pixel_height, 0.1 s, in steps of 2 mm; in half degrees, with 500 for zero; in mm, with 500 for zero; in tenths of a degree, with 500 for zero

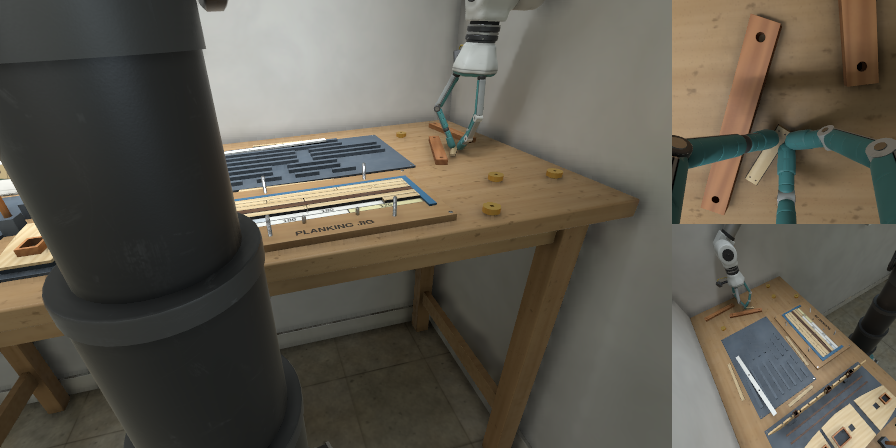R 262 233 755, -8 100 2, 93 9 -36, 3, tips 0 -12 199, 7 4 198, -2 4 198. Base. Camera 1070, -3 49 87, 100 6 0

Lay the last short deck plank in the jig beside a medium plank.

R455129435500500497497t500510497i490495496m511491495 B500500500
